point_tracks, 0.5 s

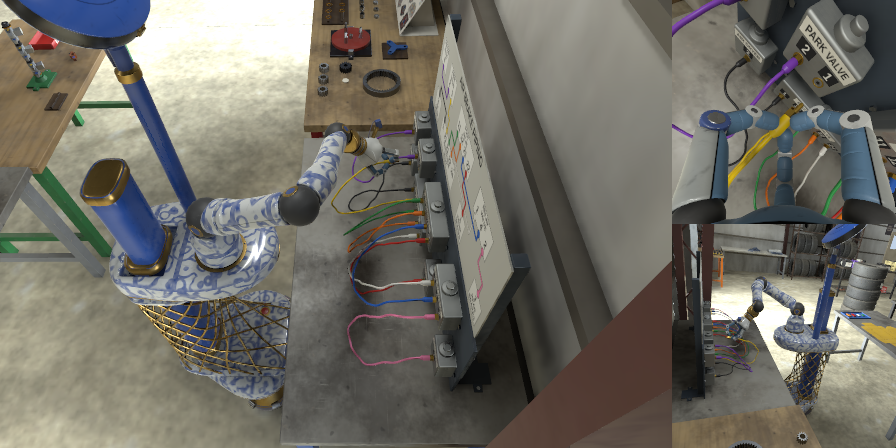R 175 -202 1468, 68 21 70, 35 74 -57, 13, tips 0 -15 132, 13 8 130, -10 7 133. Base. Camera 1305, -3 -59 -81
0: (365.3, 149.3, 1.384)
1: (386.6, 157.9, 1.477)
2: (390.8, 164.6, 1.459)
3: (0.000, -0.015, 0.132)
4: (0.013, 0.008, 0.130)
5: (-0.010, 0.007, 0.133)
base: (0.000, 0.000, 0.000)

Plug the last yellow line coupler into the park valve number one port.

0: (381.4, 156.5, 1.405)
1: (401.9, 165.0, 1.496)
2: (404.6, 169.1, 1.485)
3: (0.000, -0.009, 0.128)
5: (-0.004, -0.001, 0.126)
